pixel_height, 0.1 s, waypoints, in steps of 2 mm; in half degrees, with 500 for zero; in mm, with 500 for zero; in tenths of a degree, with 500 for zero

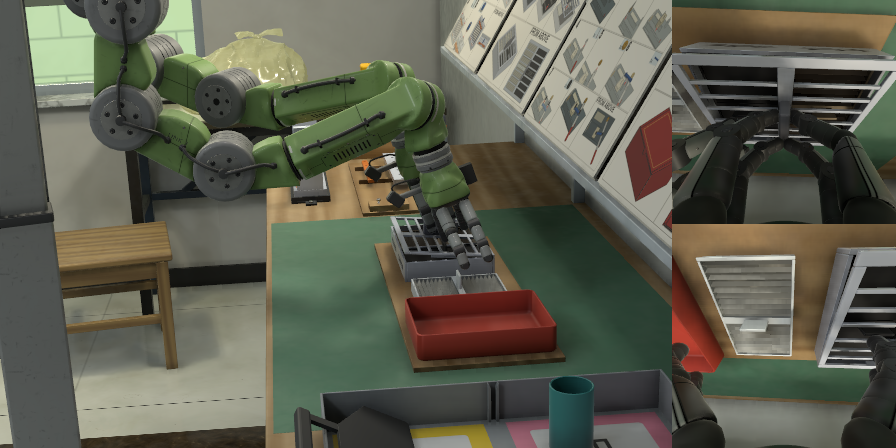R 182 569 1699, 31 95 -3, -7 6 100, 126, tips 18 -101 127, 18 93 134, -18 101 129, -18 -100 130. L 152 561 1854, 32 95 2, -7 0 100, 5, tips 19 11 146, 18 -11 146, -18 -7 145, -18 7 145. Base. Camera 1482, -1 29 96, 100 5 0

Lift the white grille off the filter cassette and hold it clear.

R467242466500489500500t500511509i500490507m500488507r500511507 L439216463501500501495t500477487i500534478m500527484r500473484 B501500500
